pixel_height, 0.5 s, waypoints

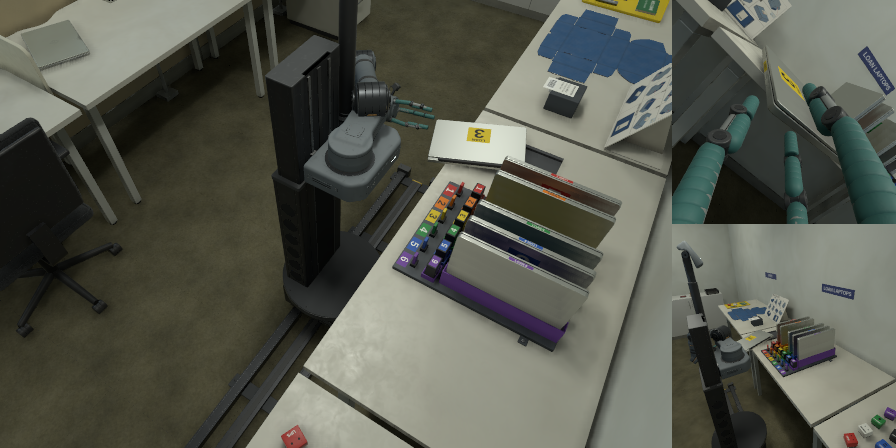R 350 1187 1414, 88 -11 -47, -9 -99 6, 60. Base. Camera 1192, 0 79 61, 100 0 0

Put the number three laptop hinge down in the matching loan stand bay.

R444126000501503500500 B500500500
